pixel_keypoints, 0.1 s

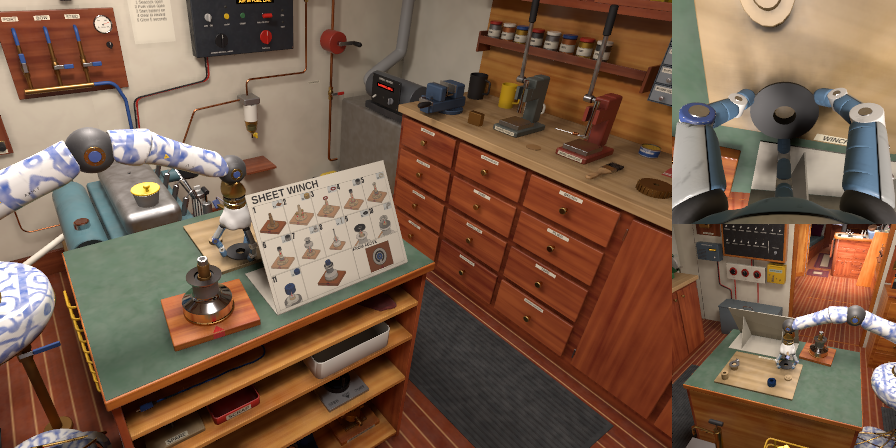R -273 73 1316, -2 85 53, 95 -14 27, 74, tips 0 -44 147, 39 23 147, -39 23 147. Base. Camera 793, 3 -85 -53

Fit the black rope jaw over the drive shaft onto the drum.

R400483500390540502417534498t500512498i485491496m516492497 B500500500
